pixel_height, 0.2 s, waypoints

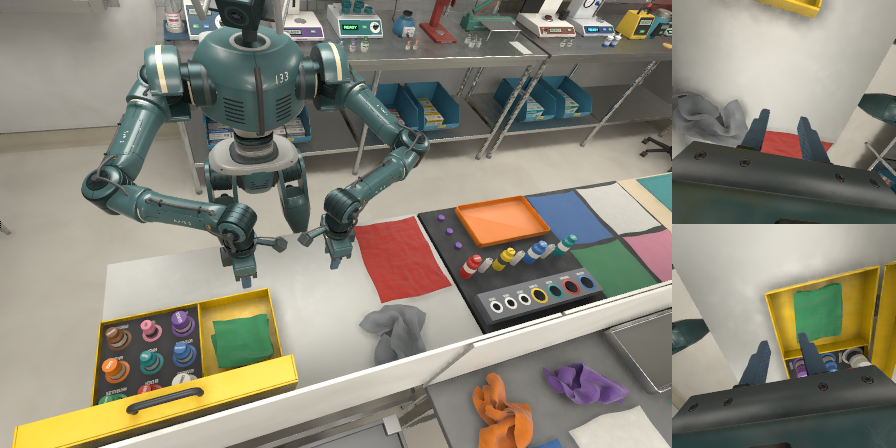R -127 761 433, -1 100 1, 30 1 -95, 40. L 85 760 501, 1 100 2, -29 -1 96, 40. Base. Camera 961, 10 77 63, 99 -13 0

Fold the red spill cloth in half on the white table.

R244274200 L331256201 B499532501
